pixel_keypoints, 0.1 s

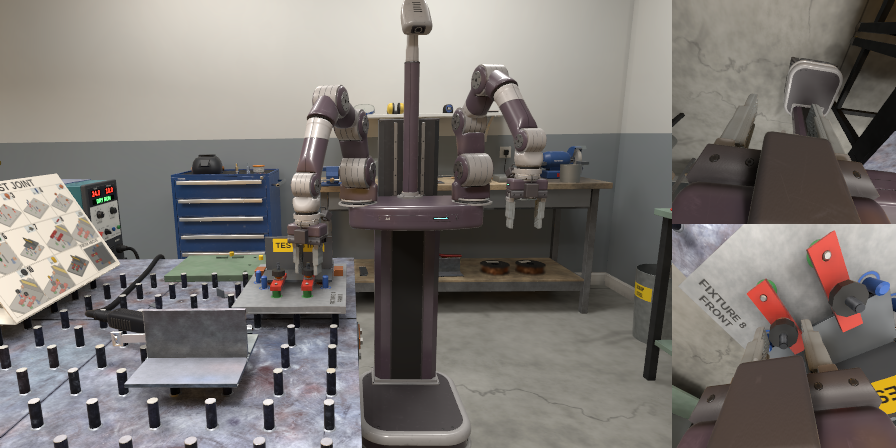R -74 120 1214, 1 98 19, -92 -6 39, 44. L 516 -2 1249, 1 98 20, -100 0 6, 65. Base. Camera 481, -2 -98 -19

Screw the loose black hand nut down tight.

R470500499483564513460567486 L689433500 B500500500
